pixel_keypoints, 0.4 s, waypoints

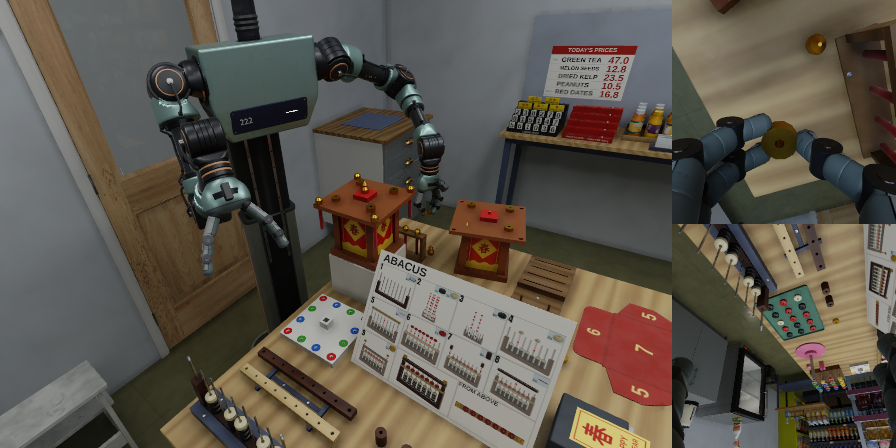R -171 56 707, 35 94 -1, 86 -32 39, 126, tips 0 -75 146, 12 74 147, -12 74 147. L 324 -48 1312, 8 85 52, -87 32 -37, 15, tips 0 15 145, 12 -17 146, -12 -16 146. Base. Camera 795, -8 -85 -52

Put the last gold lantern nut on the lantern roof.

R388454501372562500445523500i500500500m500500500 L609422404606475408606470411t500491496i500508497m500508497 B500500500
